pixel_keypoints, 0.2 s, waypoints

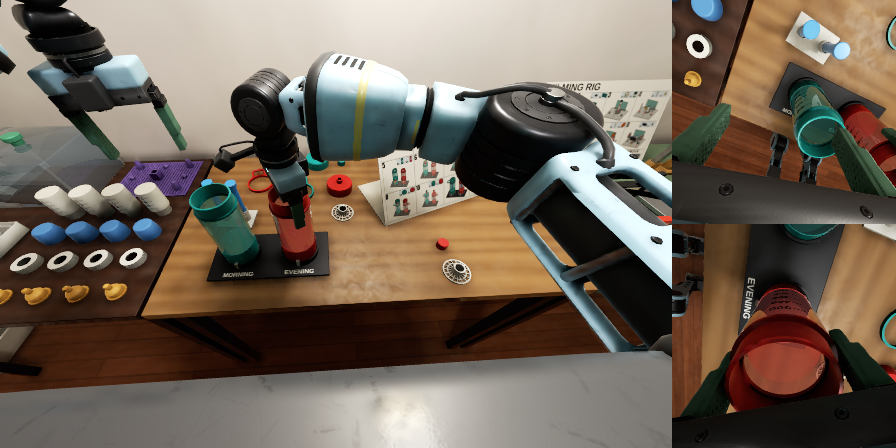R -95 -34 470, 0 63 78, -49 -67 55, 83. L -326 -134 385, 0 63 77, 97 -20 16, 98. Base. Camera 518, 0 -63 -77

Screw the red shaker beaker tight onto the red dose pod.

R443402506465504493444450512 L250259500347375500272390501 B500500500
